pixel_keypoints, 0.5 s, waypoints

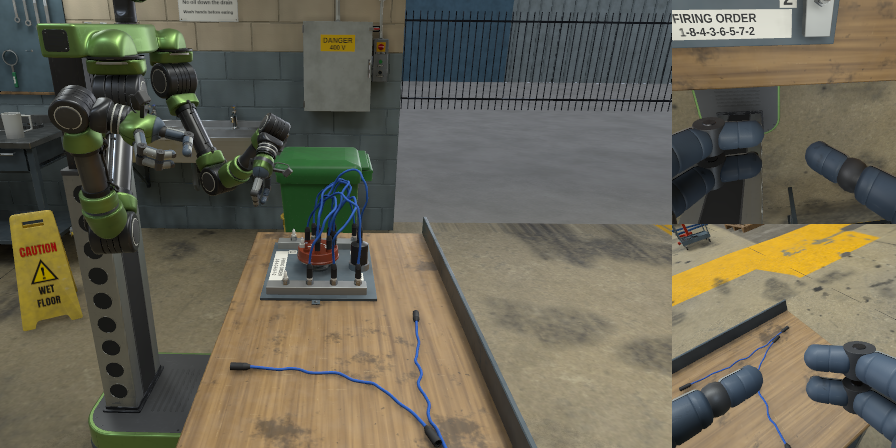R -297 -127 973, 79 55 -27, -53 37 -76, 26, tips 0 -22 129, 12 21 130, -12 21 131. L -234 -57 1499, -19 95 25, -9 24 -97, 26, tips 0 22 129, 12 -21 130, -12 -21 131. Base. Camera 750, 1 -93 -36

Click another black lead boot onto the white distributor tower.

R304355500356395503335406498t500500500i500500499m500500500 L427411500418472497423467503t500500500i500500500m500500500 B504367501
